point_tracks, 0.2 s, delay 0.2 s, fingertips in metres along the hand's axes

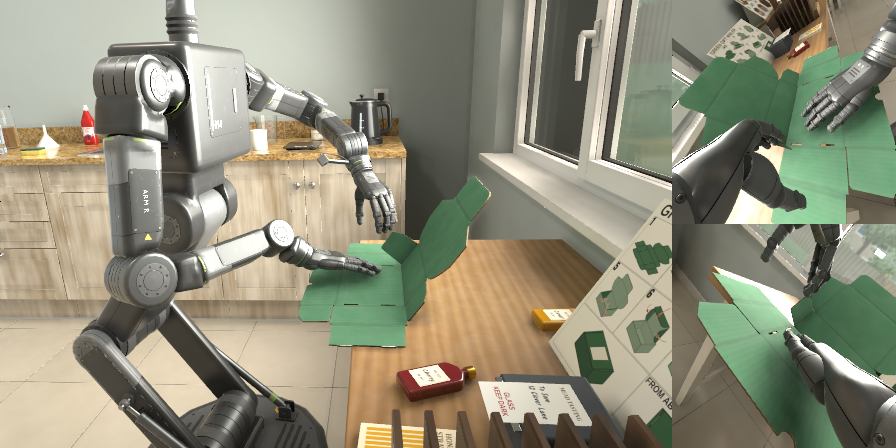R 9 161 1131, 29 89 36, 90 -38 20, 25, tips 55 104 74, 27 142 99, 5 146 110, -18 146 95, -40 123 85. L 90 0 1223, 4 96 27, -49 -21 85, 84, tips 15 2 125, 21 -96 126, 4 -98 125, -12 -98 122, -28 -98 106. Base. Camera 1216, -3 -96 -29
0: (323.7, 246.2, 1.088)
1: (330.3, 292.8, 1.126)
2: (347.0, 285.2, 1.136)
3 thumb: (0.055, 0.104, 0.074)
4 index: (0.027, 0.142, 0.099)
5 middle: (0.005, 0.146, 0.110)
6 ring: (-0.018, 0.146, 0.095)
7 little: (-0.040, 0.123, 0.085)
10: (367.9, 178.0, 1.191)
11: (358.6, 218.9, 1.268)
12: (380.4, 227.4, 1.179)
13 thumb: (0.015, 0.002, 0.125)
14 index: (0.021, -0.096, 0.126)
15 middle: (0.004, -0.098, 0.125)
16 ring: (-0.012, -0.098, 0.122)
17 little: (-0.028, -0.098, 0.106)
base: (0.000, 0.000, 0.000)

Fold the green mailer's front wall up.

0: (300.3, 245.9, 1.033)
1: (306.5, 294.8, 1.072)
2: (320.9, 288.3, 1.083)
3 thumb: (0.056, 0.104, 0.074)
4 index: (0.027, 0.143, 0.097)
5 middle: (0.004, 0.130, 0.122)
6 ring: (-0.018, 0.145, 0.098)
10: (372.6, 177.7, 1.139)
11: (367.6, 219.6, 1.218)
12: (379.7, 229.9, 1.129)
13 thumb: (0.014, 0.000, 0.125)
14 index: (0.021, -0.092, 0.126)
15 middle: (0.004, -0.092, 0.125)
16 ring: (-0.012, -0.092, 0.122)
17 little: (-0.028, -0.094, 0.108)
